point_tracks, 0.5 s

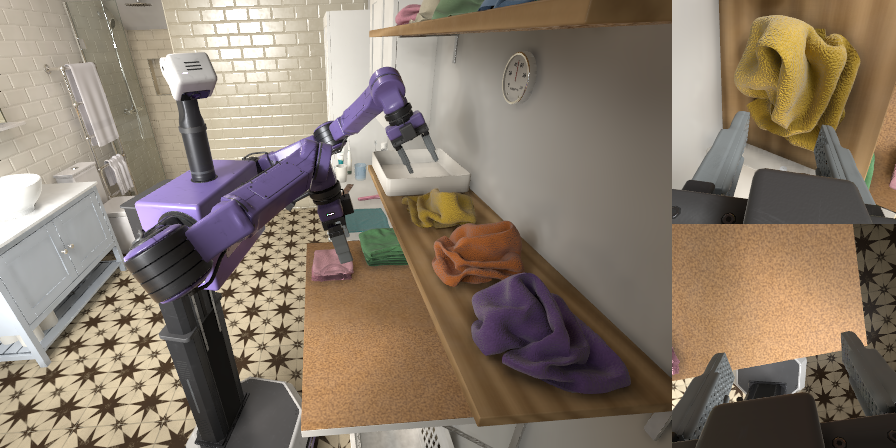R 18 47 792, 29 84 46, 4 47 -88, 94. L 226 -163 905, 49 79 36, -87 42 27, 58. Base. Camera 1647, -3 -88 -47
0: (327.1, 198.2, 0.737)
1: (341.7, 231.4, 0.842)
2: (344.6, 257.4, 0.742)
10: (401.4, 120.0, 0.862)
11: (407.1, 167.9, 0.915)
12: (434.8, 154.1, 0.894)
base: (0.000, 0.000, 0.000)

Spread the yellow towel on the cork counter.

0: (327.3, 198.1, 0.737)
1: (341.8, 231.3, 0.843)
2: (344.7, 257.3, 0.742)
10: (413.4, 137.3, 0.863)
11: (414.7, 183.7, 0.921)
12: (440.9, 173.2, 0.906)
